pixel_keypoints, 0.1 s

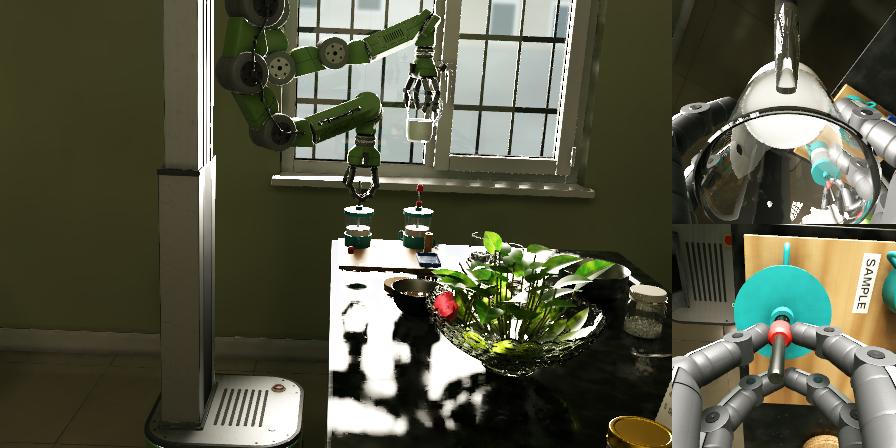R 72 -78 2091, -6 97 25, 100 4 8, 10, tips 18 -15 146, 18 11 146, -18 5 145, -18 -5 145. L 268 -371 2308, -4 97 24, 50 23 -84, 65, tips 20 42 146, 18 -39 146, -18 -40 146, -18 43 146. Base. Camera 1354, 4 -97 -24

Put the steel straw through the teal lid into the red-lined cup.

R526404501520465502527466501t500512495i500482492m500485492r500515492 L586265500590325502576321497t499468492i499547483m499547483r499451483 B500500500
